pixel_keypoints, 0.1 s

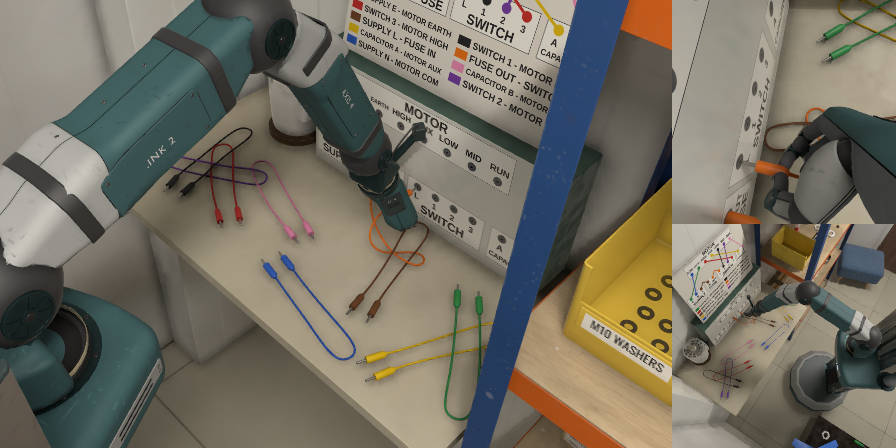R 108 -42 1262, 5 -16 99, 38 92 13, 0, tips 18 35 107, 19 56 108, 6 45 63. Base. Camera 1717, 1 -72 -70

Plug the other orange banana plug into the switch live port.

R566475502560451502565471502t502518488i504482487m500500501 B500500500
